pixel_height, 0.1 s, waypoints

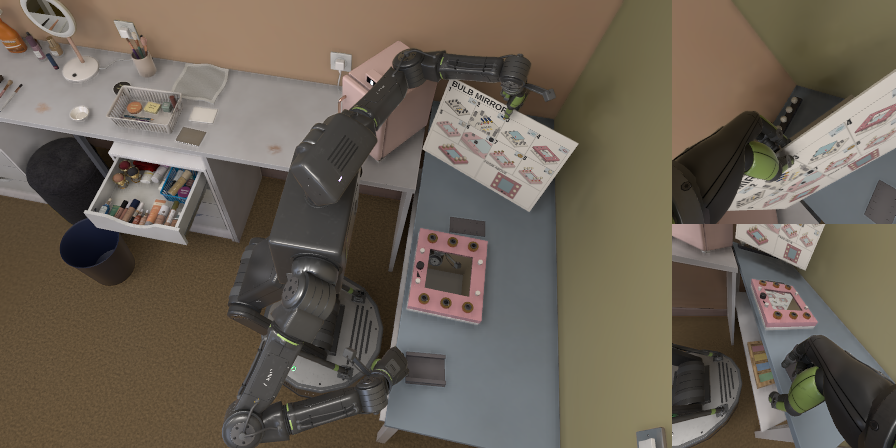R 128 1322 315, -14 96 23, 78 -3 62, 26, tips 15 18 124, 15 75 126, 6 43 74, -10 40 66, -21 39 59. L 515 1065 978, -9 99 -10, -63 -13 -76, 0, tips 15 -38 124, 25 -50 125, 2 -50 123, -10 -43 56, -22 -42 51. Base. Camera 1441, 0 87 49, 100 0 0

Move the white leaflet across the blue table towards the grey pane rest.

R381359119500500500501t500500500i500500500m500500500r500500500l499500500 L509111383500500500500t506469484i494515493m503509495r501501500l501500500 B500500501
